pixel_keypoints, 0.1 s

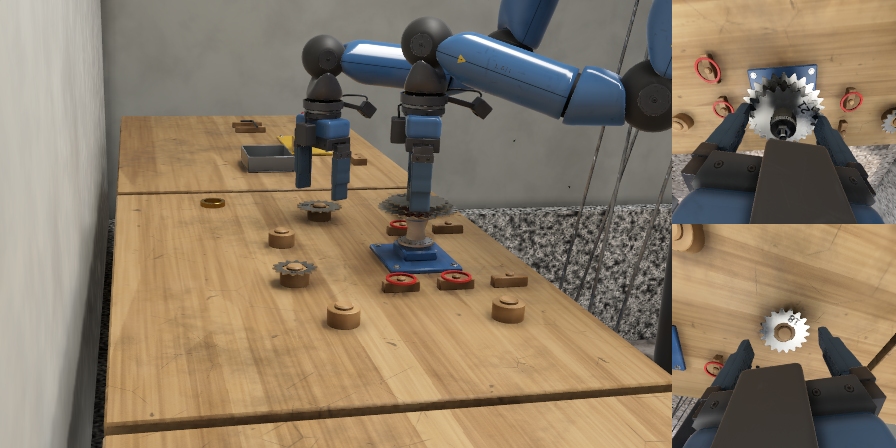R -26 -65 1580, -3 96 28, -62 -23 75, 94. L 123 -45 1359, -3 96 28, 4 -27 96, 94. Base. Camera 430, 3 -96 -27

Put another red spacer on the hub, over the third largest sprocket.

L586325497580431497583458497 B500500500
